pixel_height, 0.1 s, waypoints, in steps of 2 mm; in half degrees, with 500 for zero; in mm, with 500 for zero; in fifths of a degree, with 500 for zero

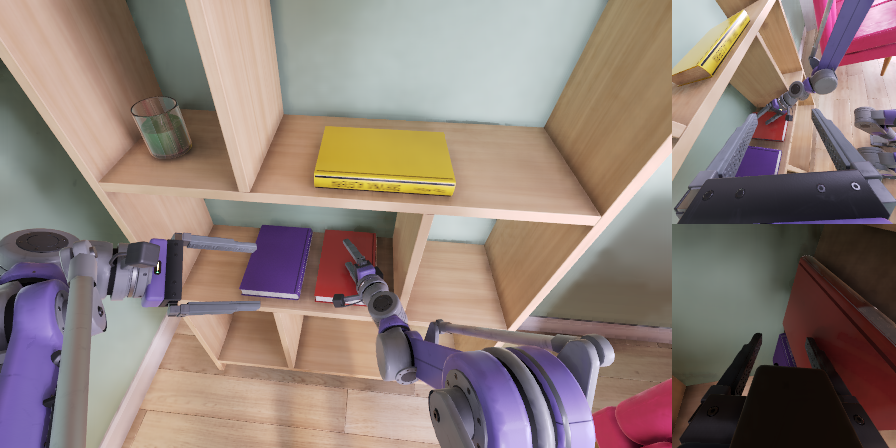R 34 695 550, -31 31 90, 10 95 -29, 64. L -132 413 286, 80 51 32, 16 33 -93, 80. Head 6 46. Camera 1291, 0 72 69, 100 0 0

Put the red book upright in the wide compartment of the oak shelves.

R347256295500500500501 L248275439
